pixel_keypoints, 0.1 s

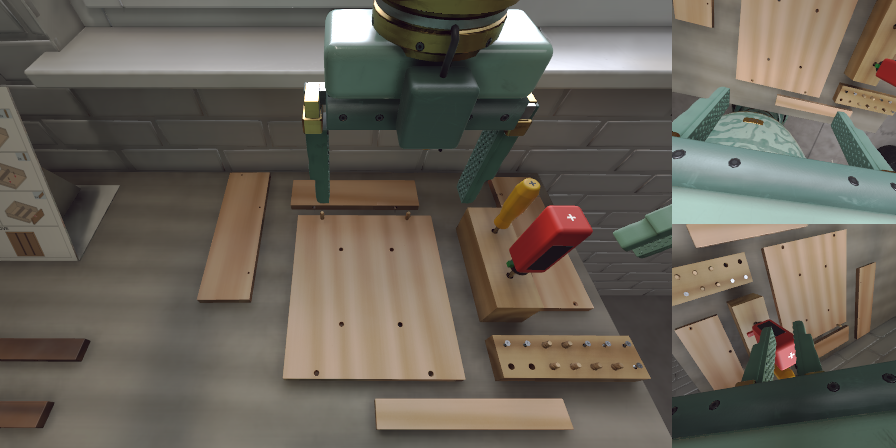R 299 16 304, -50 50 71, -87 -27 -42, 20. L 50 -32 257, 0 57 82, 100 0 0, 110. Base. Head 0 55. Camera 523, 0 -57 -82

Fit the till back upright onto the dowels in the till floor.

R917405497809530498790515499 L592205499634441499479441500 B500484500 E500500
